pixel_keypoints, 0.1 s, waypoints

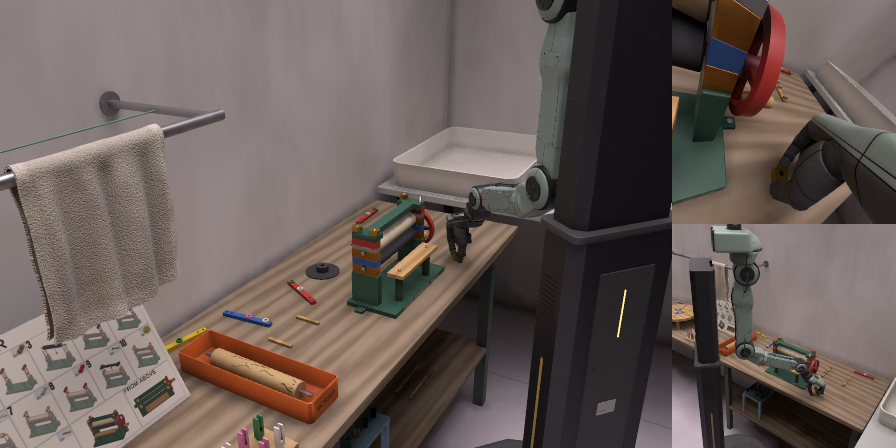R 373 94 1929, 3 92 39, -23 -37 90, 11, tips 20 35 149, 20 78 150, 8 53 89, -13 48 79. Base. Camera 866, -3 -92 -39

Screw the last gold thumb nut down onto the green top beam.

R621488499620544502618540496t501513496i502488496m500499496r500500496 B500500500
